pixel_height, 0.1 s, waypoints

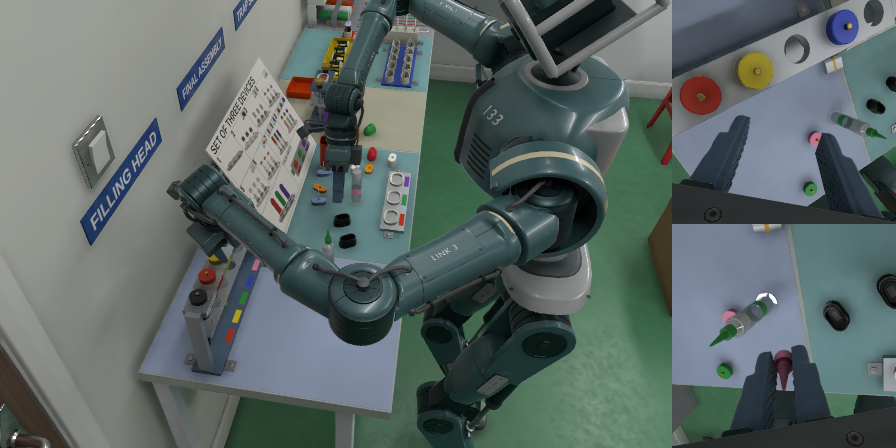R 7 820 962, -4 95 -31, 13 32 94, 14. L -181 749 740, 6 93 37, 70 -30 64, 54. Base. Camera 991, 0 69 73, 100 0 0

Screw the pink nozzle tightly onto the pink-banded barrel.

R348171164520446510495 L263228257533428447500 B500500500
